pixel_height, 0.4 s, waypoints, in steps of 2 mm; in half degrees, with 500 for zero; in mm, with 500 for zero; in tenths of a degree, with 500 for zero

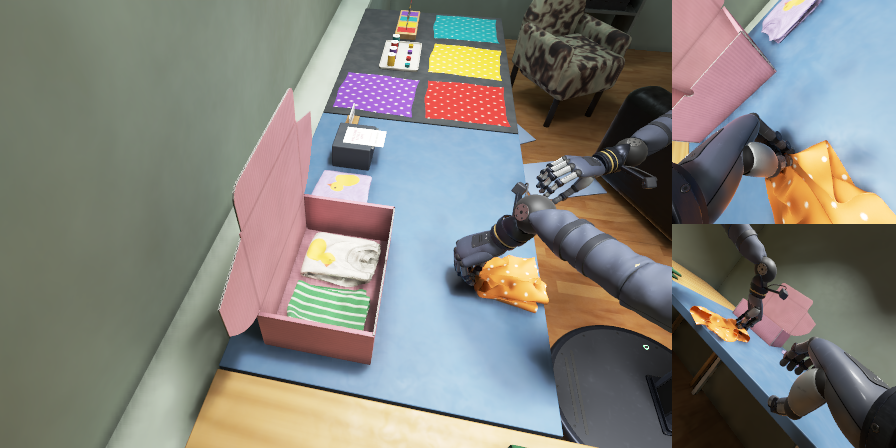R 542 734 771, -64 75 -19, -71 -67 -23, 49, tips 15 15 124, 21 79 125, 4 79 125, -12 79 122, -27 81 109. L 305 766 564, 20 98 -5, 95 -20 -24, 0, tips 13 -41 125, 23 -52 126, 2 -48 125, -13 -47 122, -28 -49 109. Base. Camera 1588, 0 73 68, 100 1 0

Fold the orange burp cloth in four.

R560216421497517509501t500500500i500500500m500500500r500501500l500500500 L475271410500500500500t508459477i496525488m503510495r500500500l500499500 B500500500
